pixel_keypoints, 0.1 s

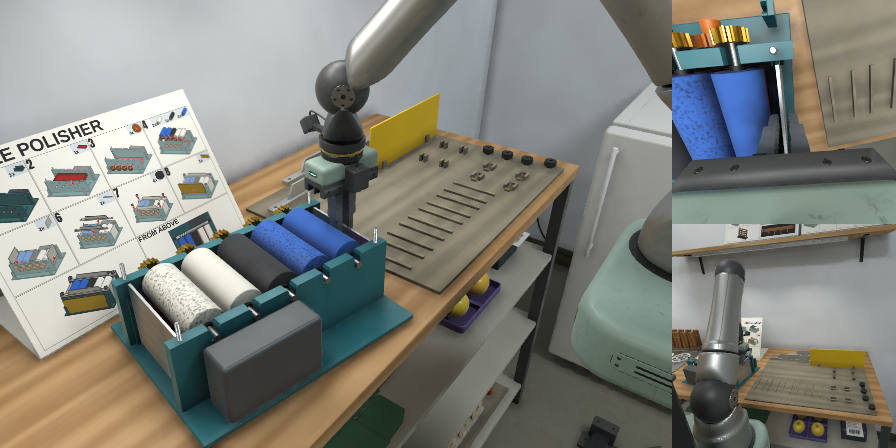R 9 -1 912, 0 85 52, 76 -34 56, 13. Base. Camera 1408, 0 -86 -52

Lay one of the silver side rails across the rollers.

R505386493 B500500500
